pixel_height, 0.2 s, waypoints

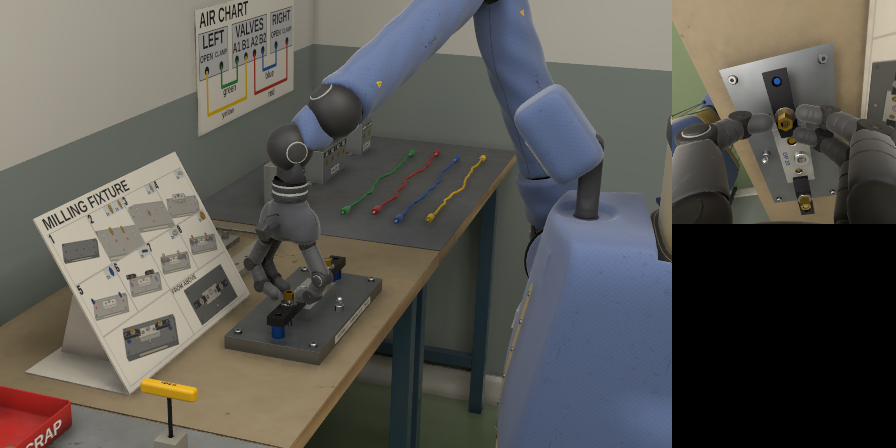R -66 689 1598, 0 100 0, -81 0 59, 24, tips 0 -24 158, 15 23 160, -15 23 160. Base. Camera 766, 1 33 94, 100 -2 0

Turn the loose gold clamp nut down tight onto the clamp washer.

R289296077500497500492t500505500i500495500m500495500 B500500500
